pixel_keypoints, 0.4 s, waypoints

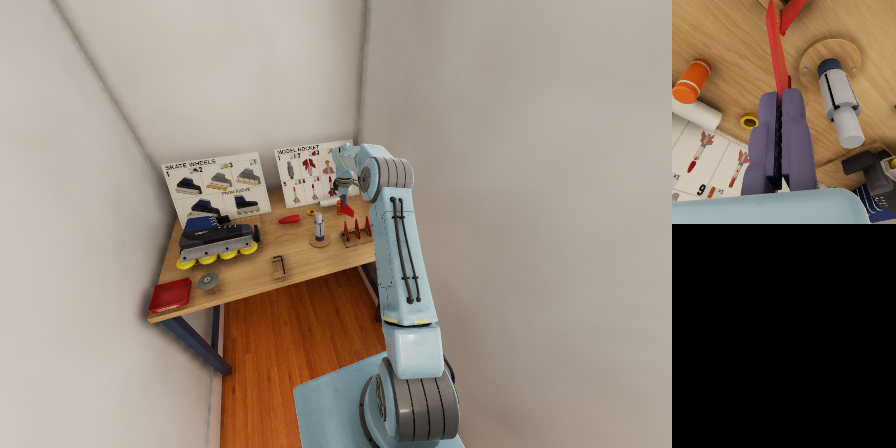R 35 -90 912, 2 74 67, -24 65 -72, 2. Camera 743, 0 -74 -67

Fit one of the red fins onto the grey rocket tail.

R489434495490471491491473501
